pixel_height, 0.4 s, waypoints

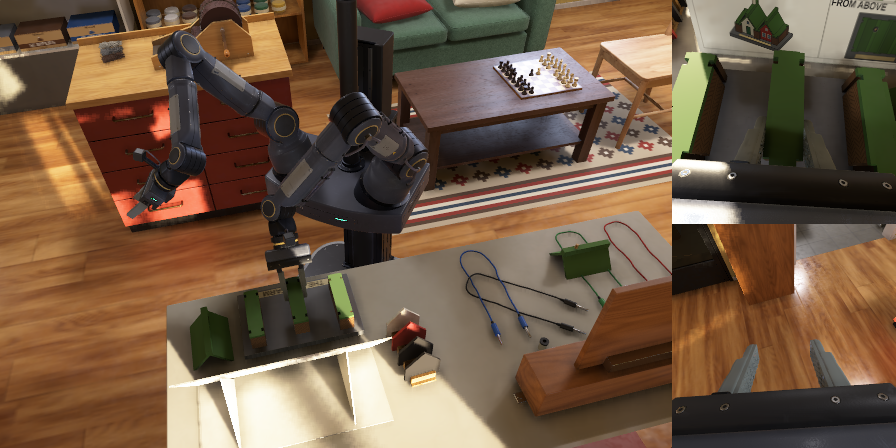R -566 939 1040, -77 64 0, 1 0 100, 56. L -147 1074 837, 15 73 -67, -98 0 -22, 36. Base. Camera 1148, -3 70 71, 100 4 0

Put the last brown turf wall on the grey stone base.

R135204209500500501500 L295294074500500500490 B500500501
